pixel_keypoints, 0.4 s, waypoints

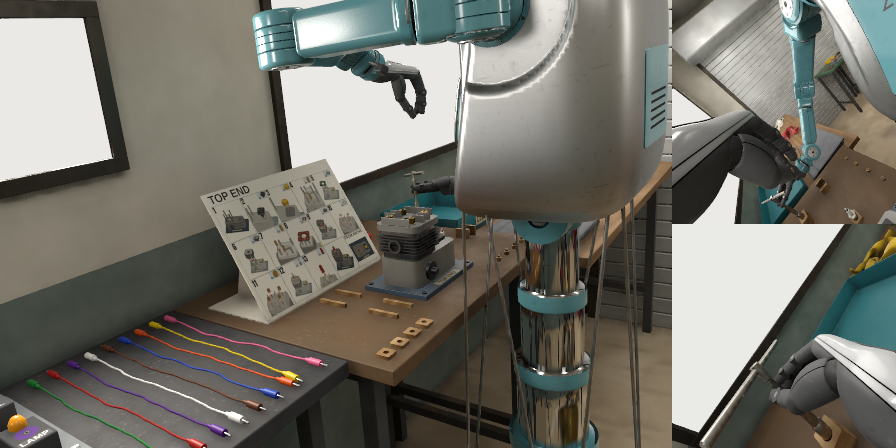R 230 -104 1663, -99 12 -1, -2 -6 100, 4, tips 15 38 124, 20 56 125, 5 57 124. L 179 -257 1309, 37 82 44, -72 55 -43, 4, tips 15 -37 124, 24 -56 125, 6 -56 125. Base. Camera 498, -10 -96 -26

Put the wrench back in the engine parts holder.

R621438491580447494579446489t502515494i501491496m499495497 L560255500t500500500i500500500m500500500 B500500500
